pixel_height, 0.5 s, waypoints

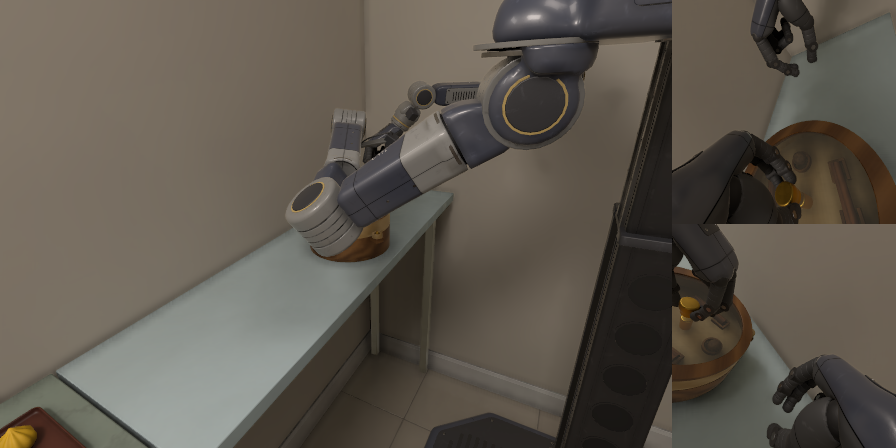R 116 294 1085, 0 100 0, -99 0 14, 19, tips 15 30 124, 24 64 125, 6 63 125, -10 40 66, -21 39 60. L 18 325 916, -2 100 1, 12 1 -99, 18, tips 14 -27 124, 23 -59 125, 5 -61 125, -10 -43 56, -22 -42 51. Base. Camera 448, -2 39 92, 100 5 0

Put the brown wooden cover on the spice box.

R379169153500500500501i500500500m500500500r500500500l501500500 L348199123500500500512t500507500i500491500m500492500r500500500l501501500 B500500500
